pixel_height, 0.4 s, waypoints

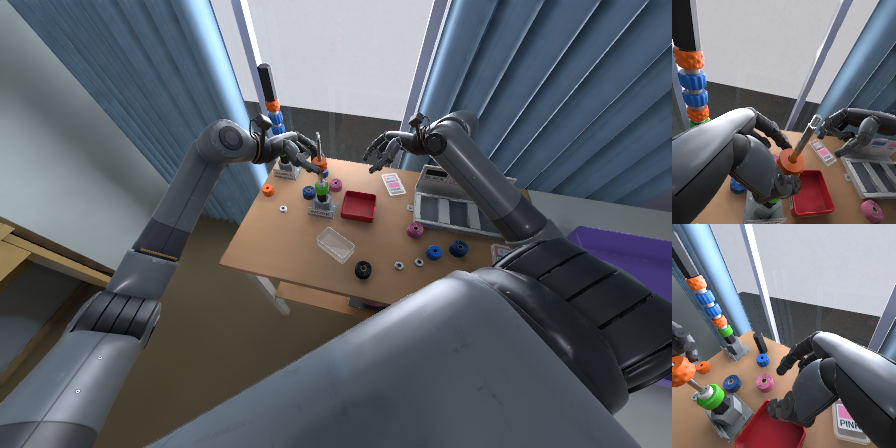R 100 427 494, -66 73 -19, -13 13 98, 21, tips 17 21 124, 26 72 125, 6 44 74, -13 40 66. L -50 390 452, 77 62 -12, -6 -11 -99, 20, tips 17 -20 124, 26 -69 125, 6 -45 64, -14 -43 56. Base. Head -27 56. Camera 579, 0 83 56, 100 0 0

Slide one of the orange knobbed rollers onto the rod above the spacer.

R371162152500500500501t500500500i500499500m500500500r500500500 L317174145500500500485t501488498i499511498m500500500r500500500 B500500500 E501500
